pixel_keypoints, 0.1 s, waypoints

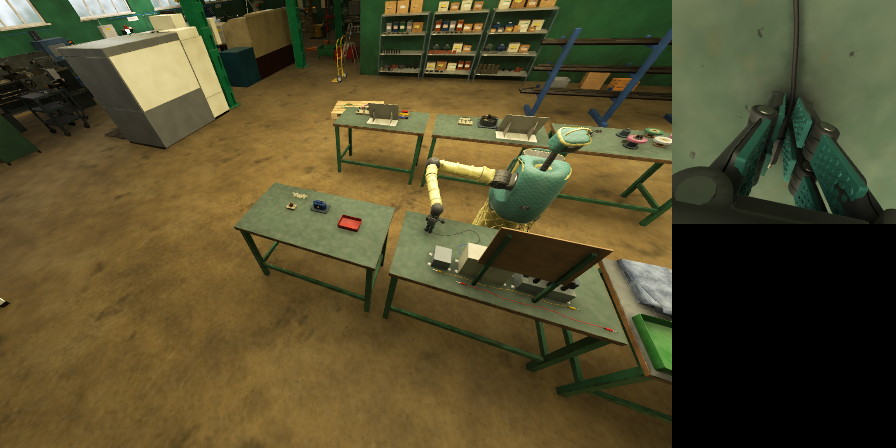R 750 47 1838, 4 67 74, -64 59 -50, 10. Base. Camera 2300, -6 -68 -73

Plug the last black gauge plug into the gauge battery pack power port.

R596490489592505487591506492 B500500500
